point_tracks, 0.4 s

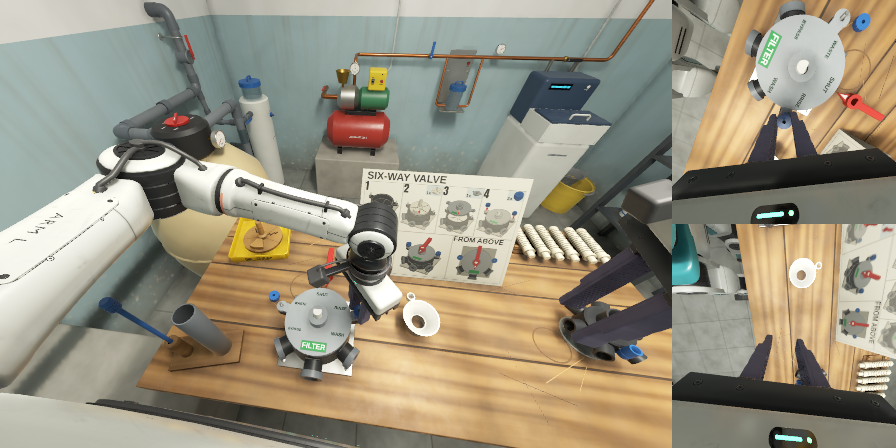R 335 128 305, 0 69 72, 34 -68 65, 42. L 51 190 487, 0 70 72, -50 -62 60, 24. Base. Head 9 46. Camera 587, 0 -69 -72
0: (677.2, 269.0, 0.219)
1: (589.5, 340.2, 0.285)
2: (572.5, 296.7, 0.326)
10: (363.3, 282.1, 0.401)
11: (352.7, 301.7, 0.501)
12: (364.2, 319.1, 0.474)
base: (0.000, 0.000, 0.000)
head: (0.156, 0.804)

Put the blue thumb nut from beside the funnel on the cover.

0: (676.5, 268.6, 0.219)
1: (589.2, 339.8, 0.285)
2: (572.3, 296.4, 0.326)
10: (363.7, 282.3, 0.402)
11: (350.3, 300.4, 0.504)
12: (367.6, 320.2, 0.473)
